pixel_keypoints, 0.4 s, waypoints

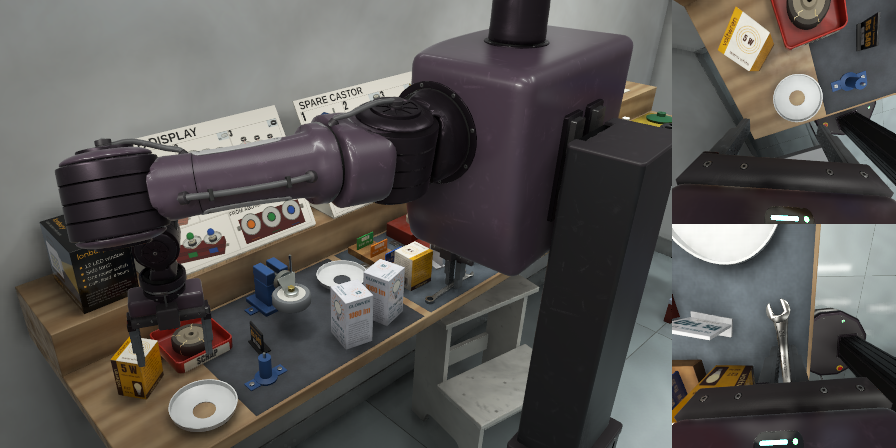R 273 132 1440, 1 88 47, 71 33 -62, 13. L -262 208 1012, 1 88 47, 96 -14 24, 96. Base. Camera 810, -1 -88 -47

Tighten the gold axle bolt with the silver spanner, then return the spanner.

R620516499612581497619585502 L329597500375678500303698500 B500500500
